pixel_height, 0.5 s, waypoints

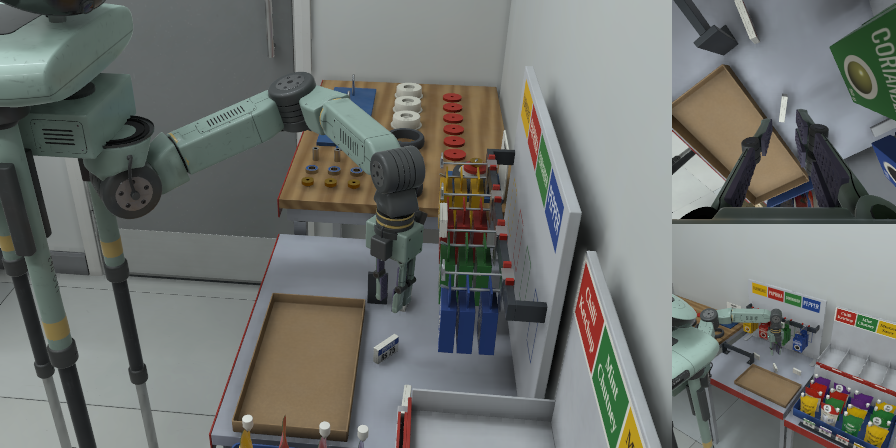R 97 778 1032, 0 100 0, 78 0 -63, 30. Base. Camera 918, 0 52 85, 100 0 0

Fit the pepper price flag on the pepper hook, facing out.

R385341033500514500500 B500500500
